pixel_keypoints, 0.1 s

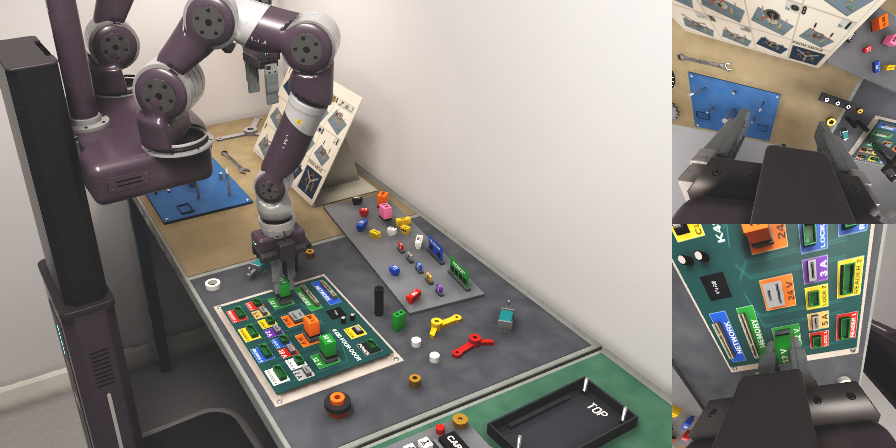R -107 119 1441, 3 88 47, -89 24 -38, 20. L -177 -318 1751, 3 88 48, 51 40 -76, 94. Base. Camera 846, -3 -88 -48

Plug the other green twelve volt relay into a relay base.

R441513502450589500440593505 L423230500 B500500500
